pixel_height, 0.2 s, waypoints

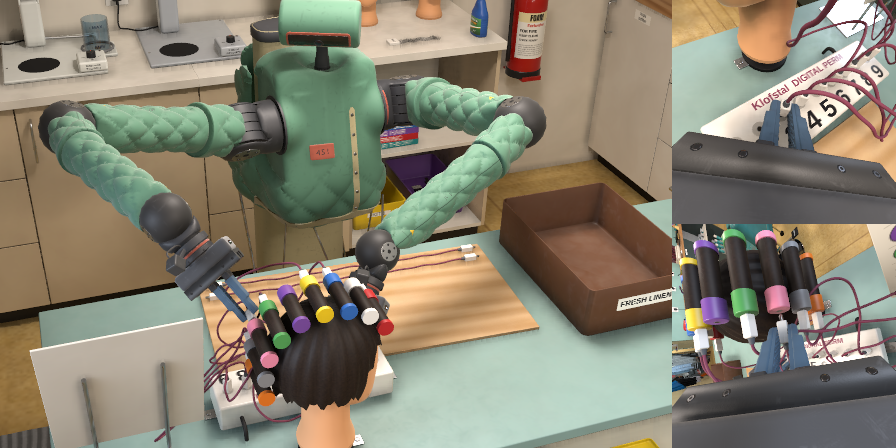R -148 940 1262, 66 65 -38, -75 62 -25, 12. L 12 1122 1378, -35 64 -68, -89 0 45, 12. Base. Camera 1210, 0 52 85, 100 0 0

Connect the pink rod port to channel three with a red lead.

R247312271500500500488 L339353081500500500488 B500500500
